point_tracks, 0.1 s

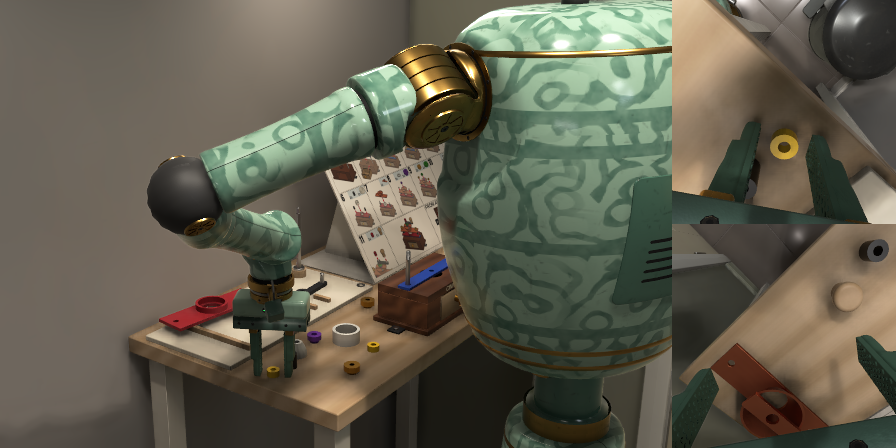R 391 -26 1892, 0 94 33, -92 13 -37, 106. L -96 221 1471, 0 95 32, -99 -3 11, 36. Base. Camera 697, 0 -95 -32
0: (536.7, 151.2, 1.852)
1: (559.0, 205.8, 1.916)
2: (505.4, 213.9, 1.869)
10: (270.5, 294.5, 1.432)
11: (254.4, 365.4, 1.474)
12: (290.5, 367.2, 1.468)
base: (0.000, 0.000, 0.000)

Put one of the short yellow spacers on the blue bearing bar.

0: (536.6, 151.2, 1.853)
1: (558.9, 205.8, 1.916)
2: (505.4, 214.0, 1.869)
10: (270.4, 294.0, 1.432)
11: (265.8, 365.5, 1.472)
12: (278.8, 366.2, 1.470)
